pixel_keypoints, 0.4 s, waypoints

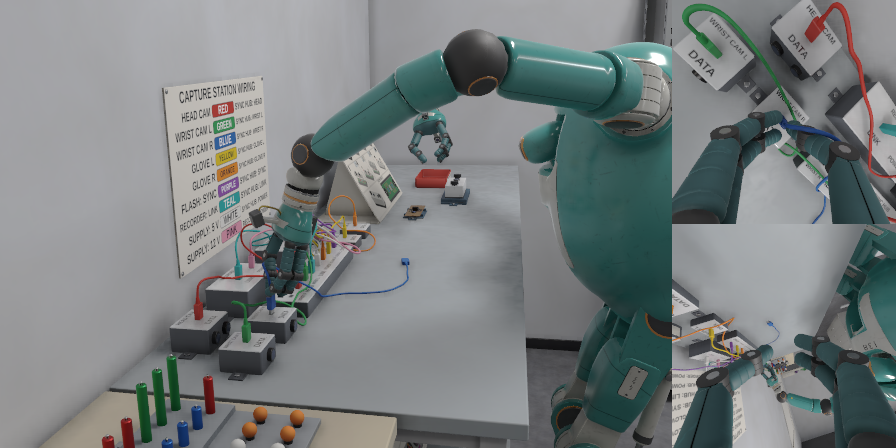R 245 -175 1819, -3 83 -56, 92 -20 -34, 23, tips 0 -21 145, 12 19 147, -12 19 147. L -106 106 1207, -29 93 23, -50 -35 79, 4, tips 0 11 145, 12 -10 147, -12 -10 146. Base. Camera 1275, -3 -97 -24

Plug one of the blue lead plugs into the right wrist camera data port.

R591346500586400499600396501t500501499i500500500m500500500 L457494504434589499440594503t500499500i500501500m500500500
